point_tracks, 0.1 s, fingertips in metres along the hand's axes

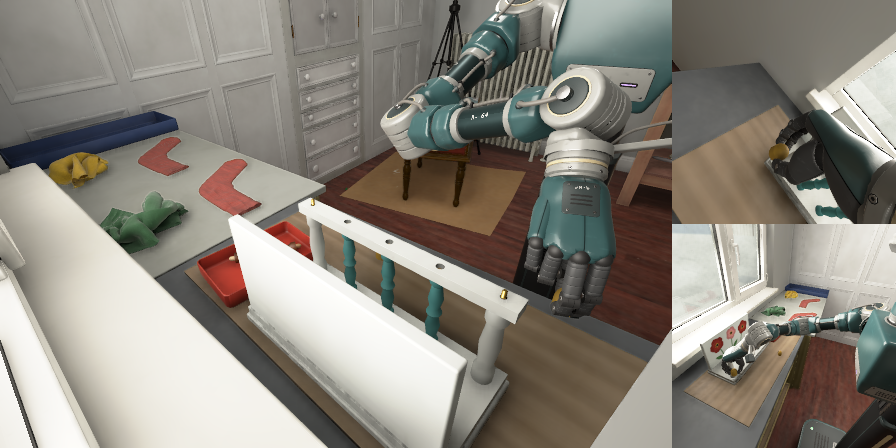R 272 86 421, 5 86 50, -37 48 -79, 19, tips 15 29 124, 24 64 125, 6 62 125, -10 43 56, -22 42 51. Base. Camera 484, -5 -83 -55
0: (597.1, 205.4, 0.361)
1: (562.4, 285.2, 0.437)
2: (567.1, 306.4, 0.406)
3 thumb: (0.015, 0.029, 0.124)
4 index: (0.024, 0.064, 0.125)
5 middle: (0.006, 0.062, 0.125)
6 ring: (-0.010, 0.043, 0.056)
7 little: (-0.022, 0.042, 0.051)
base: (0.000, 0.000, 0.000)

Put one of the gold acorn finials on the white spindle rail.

0: (596.8, 178.5, 0.347)
1: (562.3, 270.7, 0.415)
2: (569.5, 283.8, 0.394)
3 thumb: (0.017, 0.047, 0.119)
4 index: (0.022, 0.054, 0.122)
5 middle: (0.006, 0.054, 0.122)
6 ring: (-0.011, 0.042, 0.056)
